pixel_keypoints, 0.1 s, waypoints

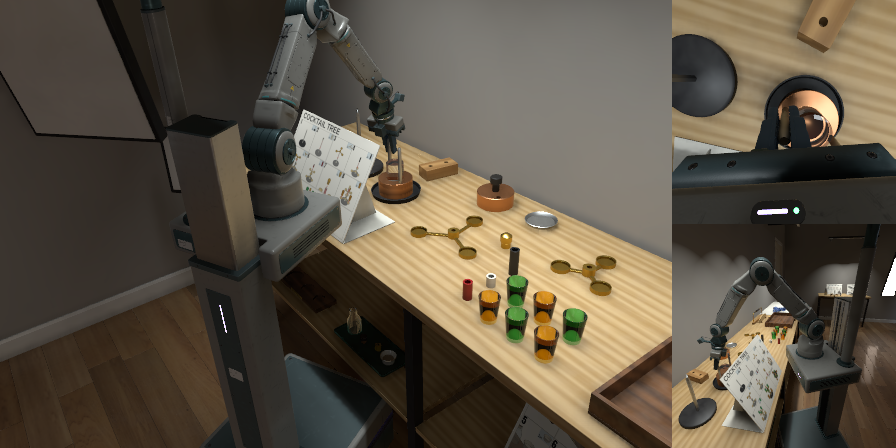R 180 -246 1947, 23 73 65, 78 26 -57, 12. Base. Camera 923, -8 -86 -50

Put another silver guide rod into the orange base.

R547341501546384506562390495 B501500500
